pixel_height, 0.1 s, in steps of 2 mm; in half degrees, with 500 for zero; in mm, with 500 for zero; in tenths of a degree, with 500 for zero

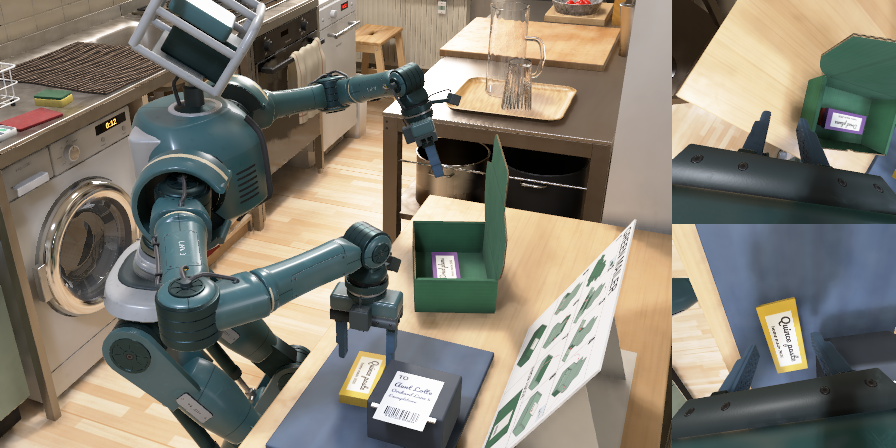R 32 814 1053, -1 100 0, 95 1 -31, 70. L 208 722 1590, 33 92 -19, -7 -18 -98, 36. Base. Camera 1682, -1 47 88, 100 2 0

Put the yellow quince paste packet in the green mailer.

R366368417499500500500 L436168480 B500500500
